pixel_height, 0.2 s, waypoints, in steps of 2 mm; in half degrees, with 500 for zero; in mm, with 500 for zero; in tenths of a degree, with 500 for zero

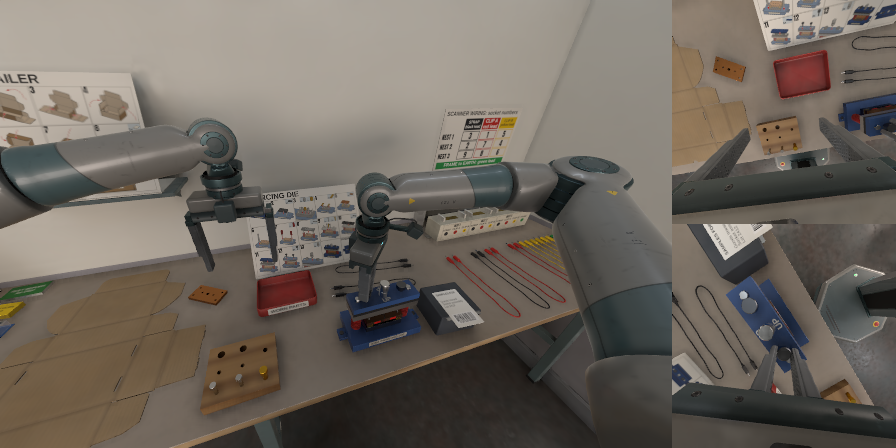R 75 425 398, 0 100 0, -43 0 -90, 24. L -212 329 403, 0 100 0, 97 0 24, 128. Base. Camera 1376, 0 50 86, 100 0 0

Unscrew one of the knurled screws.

R365290476500500500476 L242259523500500500500 B500500500
